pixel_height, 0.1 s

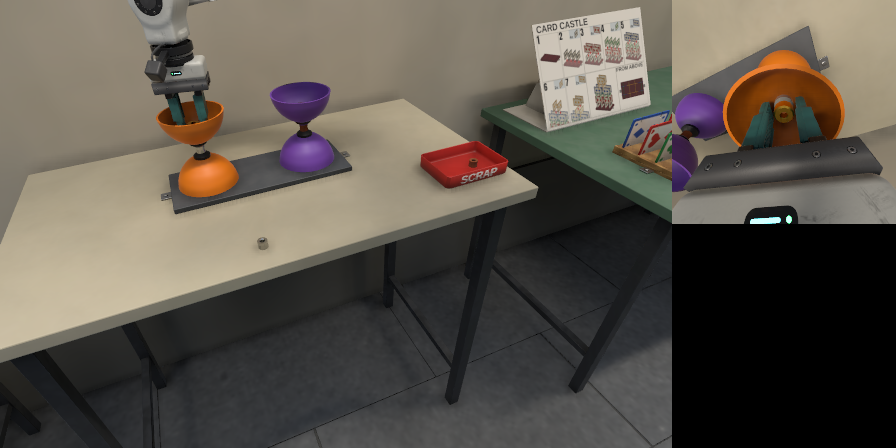R -291 321 747, 0 100 0, -99 0 -16, 33. Base. Camera 461, -3 61 79, 100 5 0

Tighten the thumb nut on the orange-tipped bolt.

R193125140500445500500 B500500500
